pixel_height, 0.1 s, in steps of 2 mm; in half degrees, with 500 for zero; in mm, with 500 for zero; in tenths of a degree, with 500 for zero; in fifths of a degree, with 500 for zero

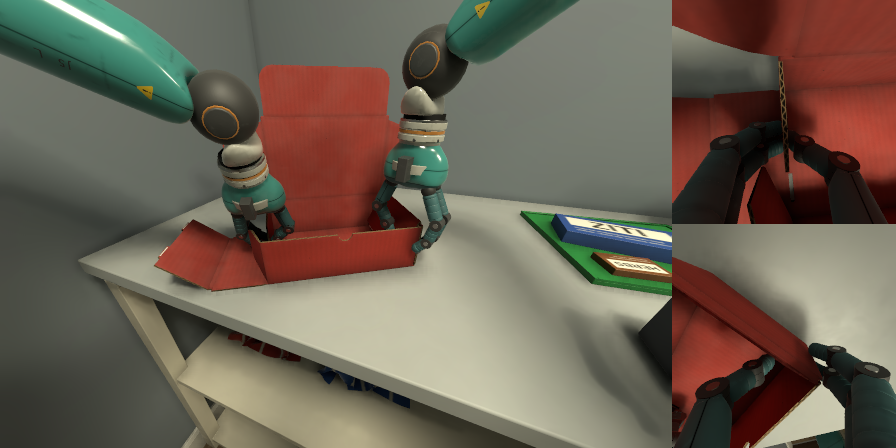R 111 191 327, -2 100 2, 78 3 -63, 35, tips 0 -19 146, 12 35 147, -12 32 147. L -123 223 357, -1 93 36, 100 -1 5, 0, tips 0 7 144, 12 -7 145, -12 -5 146. Base. Head 0 28. Camera 1066, 0 47 88, 100 0 0

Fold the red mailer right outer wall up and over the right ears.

R400233437500500500492t500509499i500499500m502497500 L269245416498501500501t500471481i500524488m500524486 B500500500
